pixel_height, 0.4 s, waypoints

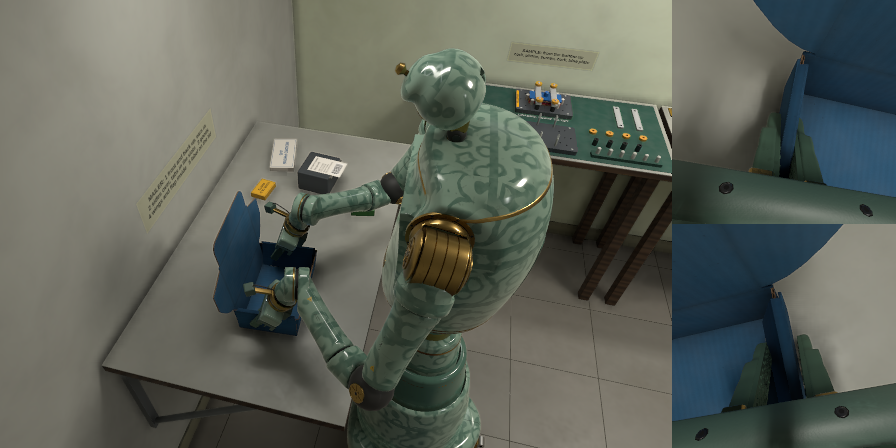R -163 1095 971, -45 89 8, 17 0 98, 26. L -198 1104 743, -55 83 9, 17 0 99, 8. Base. Camera 1145, 0 71 70, 100 -1 0

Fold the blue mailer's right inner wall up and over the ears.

R277253032501499509474 L255321033499500497492 B500500500
